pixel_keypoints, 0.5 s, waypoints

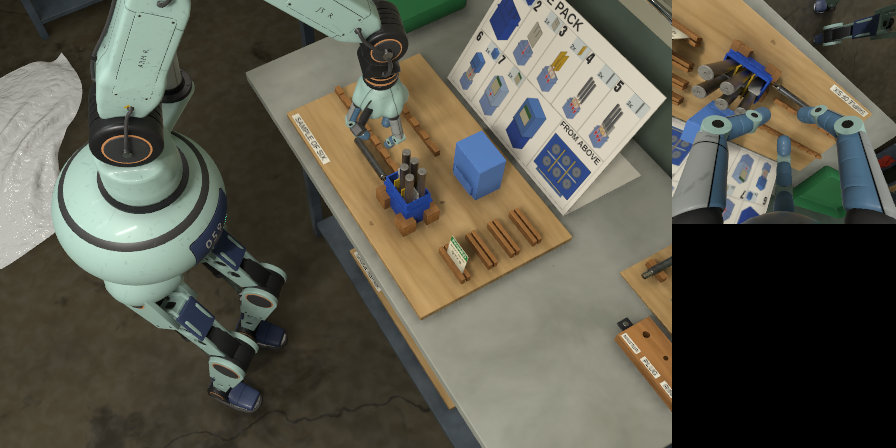R 81 -168 1351, 5 49 87, -56 -71 43, 36, tips 0 -26 147, 23 13 146, -22 13 147. Base. Camera 2067, -6 -51 -86

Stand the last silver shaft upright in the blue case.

R534286528537370522537333527t500500500i500500500m500500500 B499501500
